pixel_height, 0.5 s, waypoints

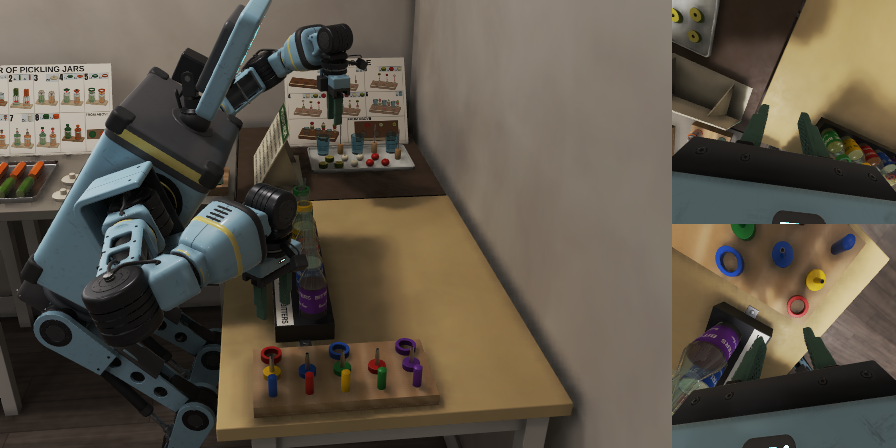R -111 739 1097, -1 100 1, -62 0 -79, 53. L 1 601 1788, 0 100 -1, 33 -1 -94, 42. Base. Camera 861, 0 46 89, 100 -1 0

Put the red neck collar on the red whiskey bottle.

R269325098498500500500 L334116260 B500500500
